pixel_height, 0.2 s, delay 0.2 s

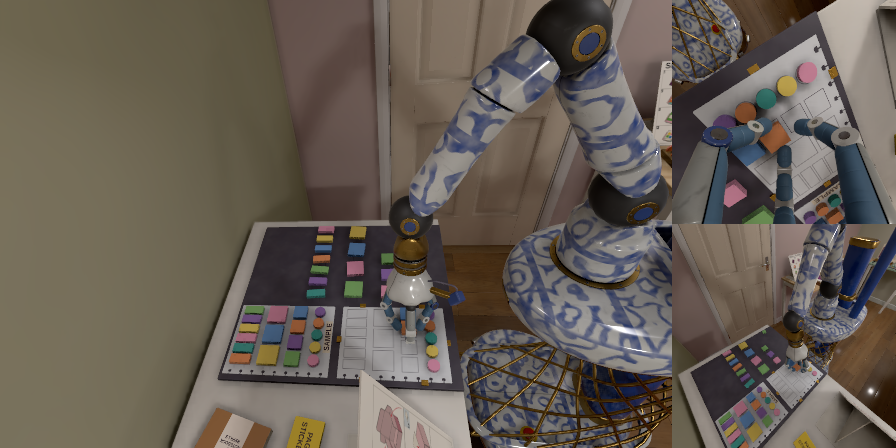R 74 680 413, -3 97 -26, -91 -13 -40, 31, tips 0 -24 147, 19 11 146, -21 13 146. Base. Camera 715, -7 68 73, 99 11 0

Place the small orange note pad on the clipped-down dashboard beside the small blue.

R408330025500500500498t500502500i500500500m501498499 B500500500
